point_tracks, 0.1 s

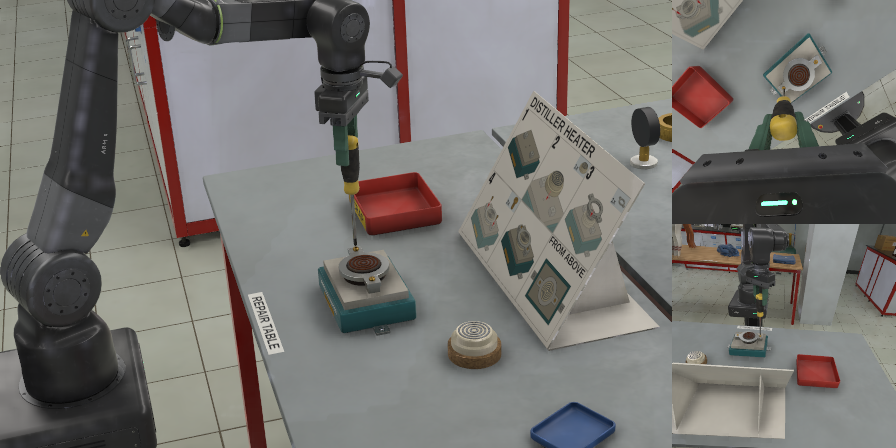R 18 -117 1858, 5 88 47, -35 45 -82, 31. Base. Camera 1007, -7 -89 -46
0: (342.0, 84.3, 1.802)
1: (350.9, 146.2, 1.879)
2: (340.5, 158.6, 1.837)
base: (0.000, 0.000, 0.000)

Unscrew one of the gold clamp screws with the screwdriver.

0: (341.8, 84.0, 1.803)
1: (350.4, 149.9, 1.865)
2: (341.5, 153.7, 1.854)
